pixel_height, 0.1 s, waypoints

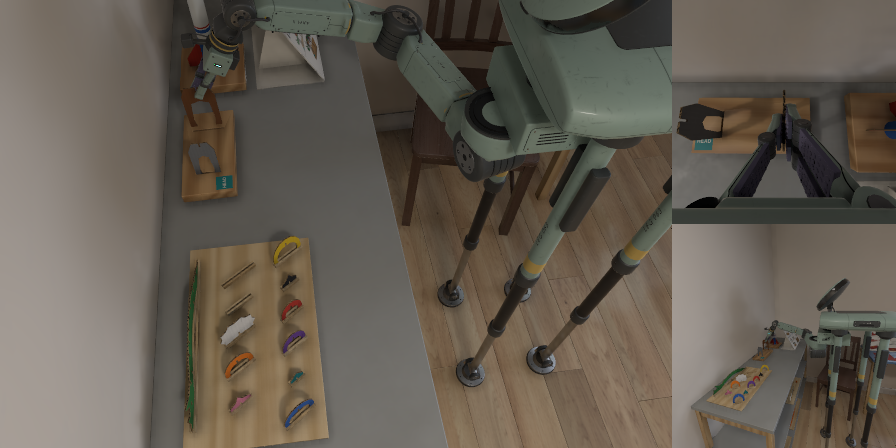R -346 908 976, -52 85 -8, -13 1 99, 3. Base. Camera 1065, -2 84 55, 100 2 0

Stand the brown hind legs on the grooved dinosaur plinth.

R200092154500500500497 B499500500
